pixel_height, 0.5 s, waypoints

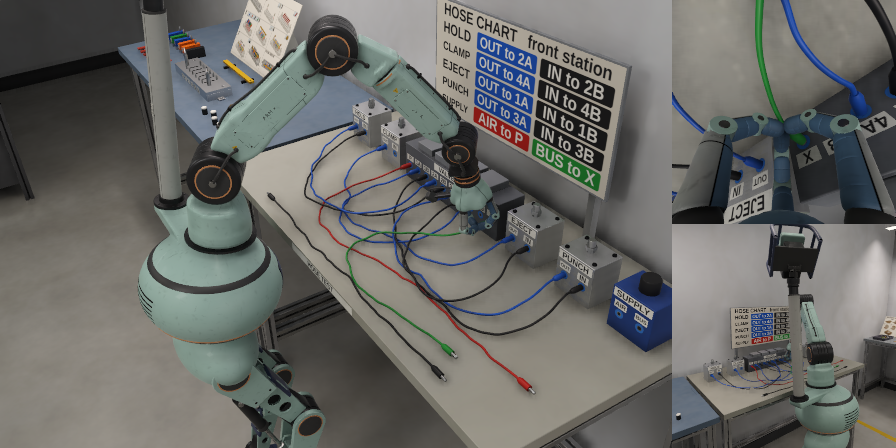R 274 961 1374, 22 97 11, 61 -22 76, 0, tips 0 -8 132, 10 3 132, -5 0 132. Base. Camera 1004, -4 56 83, 100 7 0

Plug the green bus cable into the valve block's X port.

R482226043506499487524t500520482i472487468m529486466 B500500500
